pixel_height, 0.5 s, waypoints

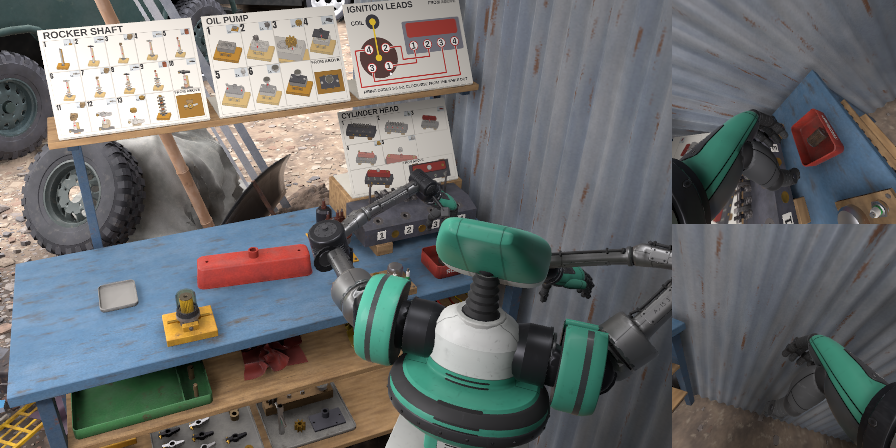R 551 946 1271, 12 94 31, 94 -21 26, 76, tips 15 1 125, 21 92 125, 4 93 125, -13 92 121, -28 92 108. L 308 990 1666, -14 95 28, -89 0 -46, 50, tips 15 -14 124, 21 -79 126, 4 -80 126, -13 -80 122, -28 -82 109. Base. Camera 1186, 0 51 86, 100 0 0

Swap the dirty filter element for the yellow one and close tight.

done
